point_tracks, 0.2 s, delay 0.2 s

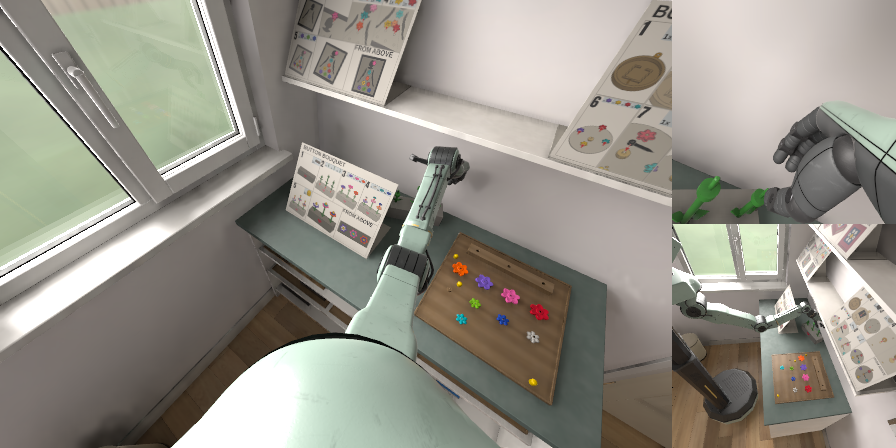R 401 -149 918, 14 52 84, 70 -65 29, 32, tips 20 31 149, 30 82 150, 8 82 150, -13 48 80. Base. Camera 1618, 0 -64 -77
0: (451.0, 159.5, 0.817)
1: (438.6, 187.4, 0.910)
2: (446.6, 178.9, 0.925)
3: (0.020, 0.031, 0.149)
4: (0.030, 0.082, 0.150)
5: (0.008, 0.082, 0.150)
6: (-0.013, 0.048, 0.080)
base: (0.000, 0.000, 0.000)

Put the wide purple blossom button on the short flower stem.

0: (451.3, 158.7, 0.815)
1: (438.8, 186.8, 0.908)
2: (446.9, 178.4, 0.923)
3: (0.019, 0.030, 0.149)
4: (0.030, 0.083, 0.150)
5: (0.008, 0.081, 0.150)
